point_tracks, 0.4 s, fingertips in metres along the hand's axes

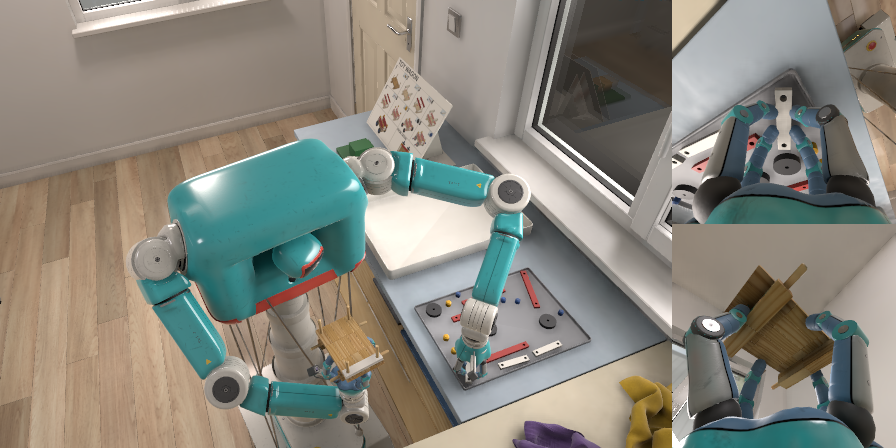R 26 256 1046, -7 -73 -68, 48 57 -67, 93, tips 0 -53 123, 39 0 123, 0 53 123, -41 0 124. L 336 364 1314, 7 73 68, -84 41 -35, 21, tips 0 17 123, 18 0 123, 0 -17 123, -18 0 122. Base. Camera 1203, -6 -73 -68
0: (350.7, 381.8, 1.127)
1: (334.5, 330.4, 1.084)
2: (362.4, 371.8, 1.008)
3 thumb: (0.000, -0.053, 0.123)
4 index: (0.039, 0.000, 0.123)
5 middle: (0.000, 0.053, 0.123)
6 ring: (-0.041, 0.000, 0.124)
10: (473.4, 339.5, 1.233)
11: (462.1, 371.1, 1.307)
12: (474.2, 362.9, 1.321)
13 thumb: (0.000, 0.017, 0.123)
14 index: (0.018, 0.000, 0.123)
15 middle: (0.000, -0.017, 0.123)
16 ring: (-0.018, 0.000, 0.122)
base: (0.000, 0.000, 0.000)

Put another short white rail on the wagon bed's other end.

0: (350.6, 381.7, 1.127)
1: (336.0, 332.8, 1.079)
2: (360.3, 368.8, 1.013)
3 thumb: (0.000, -0.012, 0.112)
4 index: (-0.010, 0.002, 0.093)
5 middle: (0.000, -0.001, 0.103)
6 ring: (0.009, 0.002, 0.095)
10: (471.7, 317.5, 1.162)
11: (462.0, 350.5, 1.240)
12: (470.6, 345.5, 1.248)
13 thumb: (0.000, 0.007, 0.118)
14 index: (0.004, 0.000, 0.116)
15 middle: (0.000, -0.005, 0.117)
16 ring: (-0.006, 0.000, 0.117)
